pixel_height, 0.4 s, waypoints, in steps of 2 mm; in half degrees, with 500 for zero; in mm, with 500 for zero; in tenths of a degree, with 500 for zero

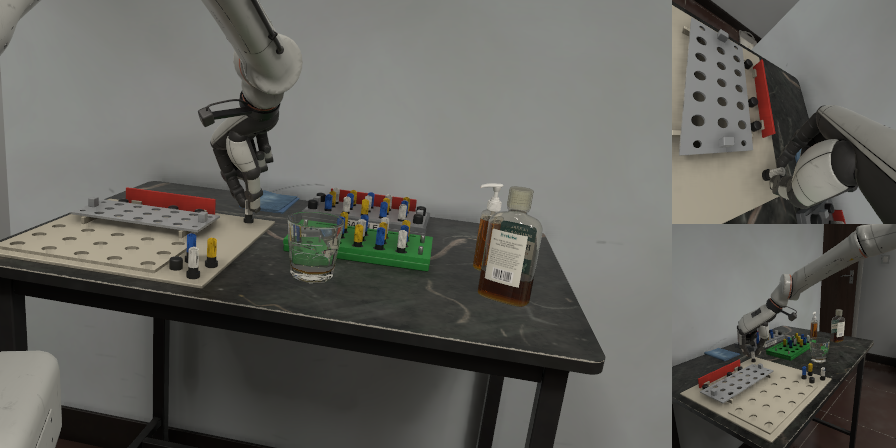R -136 278 1094, 24 95 18, -60 0 80, 1, tips 21 52 177, 24 86 178, 7 62 105, -14 57 94, -31 56 85. Base. Camera 1078, 2 27 96, 100 -9 0

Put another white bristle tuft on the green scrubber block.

R248196402500500500499t501504499i501497500m500500498r500501498l501500498
